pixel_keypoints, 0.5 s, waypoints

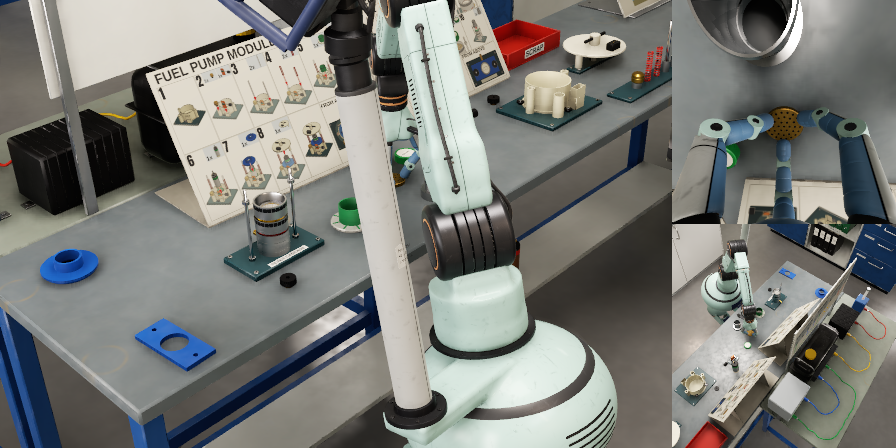R 112 -97 1894, 5 85 52, -97 16 -18, 33, tips 0 -22 143, 23 12 144, -21 12 144. Base. Camera 910, -5 -86 -51

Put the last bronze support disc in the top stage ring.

R555334496564414496547419497t500516493i476488487m525487486 B500500500
